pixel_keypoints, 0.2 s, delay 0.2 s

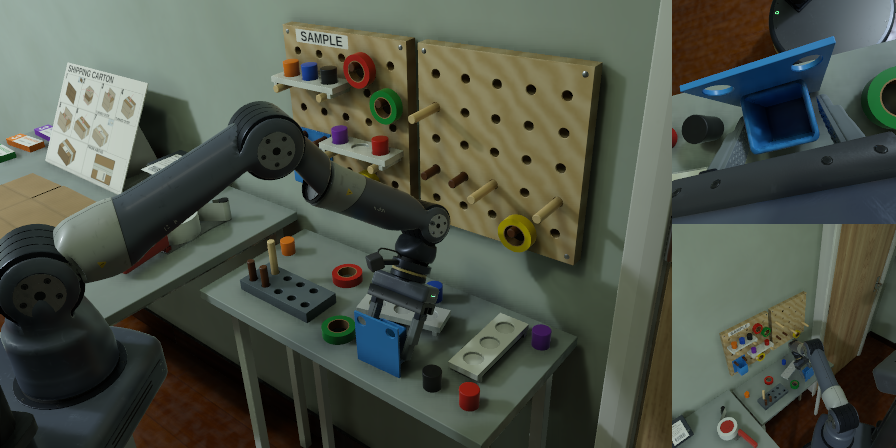R 89 210 1177, -29 96 4, -77 -25 58, 72. Camera 793, -8 -87 -48

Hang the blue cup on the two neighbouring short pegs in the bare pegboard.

R569580500562686510538670491
